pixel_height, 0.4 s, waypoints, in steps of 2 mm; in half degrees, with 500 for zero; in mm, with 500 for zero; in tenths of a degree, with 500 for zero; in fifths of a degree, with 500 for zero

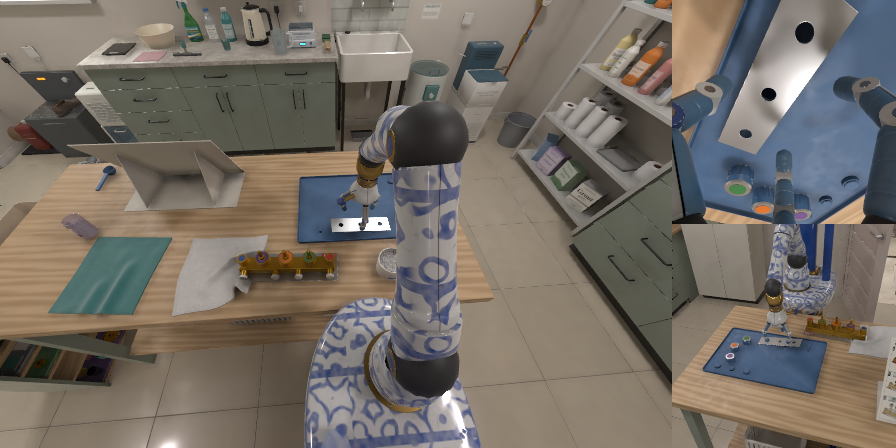R 81 646 514, -6 100 0, -10 -1 100, 95, tips 0 -57 147, 47 27 147, -48 28 147. Base. Head -4 54. Camera 1588, 0 81 59, 100 0 0

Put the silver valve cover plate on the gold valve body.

R359213470500500500501t500501500i501501500m499501500 B500500500
